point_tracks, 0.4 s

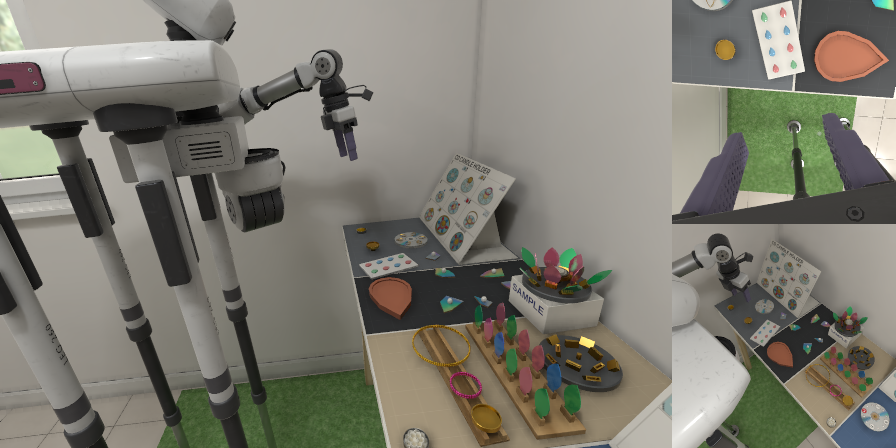R 32 -190 897, 24 88 42, 35 32 -88, 60. Base. Camera 546, -9 -92 -38
0: (336.3, 107.4, 0.847)
1: (341.5, 150.9, 0.932)
2: (352.8, 154.8, 0.861)
base: (0.000, 0.000, 0.000)

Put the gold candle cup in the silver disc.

0: (356.7, 135.3, 0.784)
1: (365.3, 178.7, 0.866)
2: (372.7, 186.2, 0.796)
